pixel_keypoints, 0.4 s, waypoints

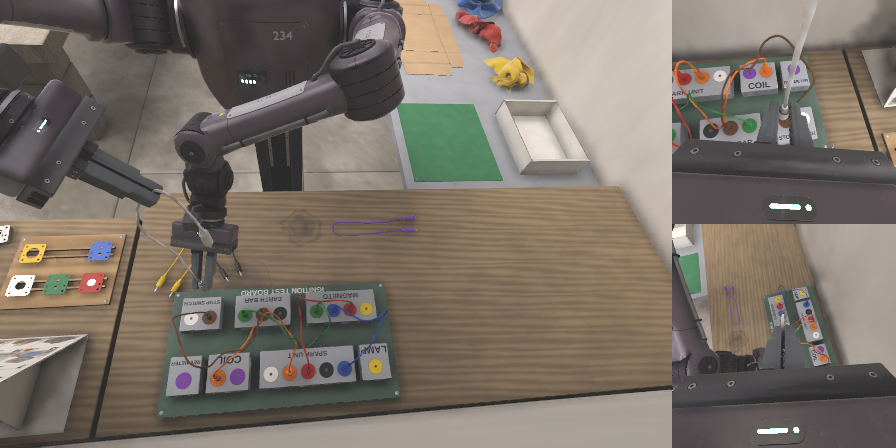R -214 -35 393, 64 43 64, -9 86 -50, 2. L -260 114 676, -15 96 23, -99 -15 -1, 12. Base. Camera 1722, 9 -49 -87

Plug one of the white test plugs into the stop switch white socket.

R163439590289504570283522577 L352531533343614533353616533 B500500500
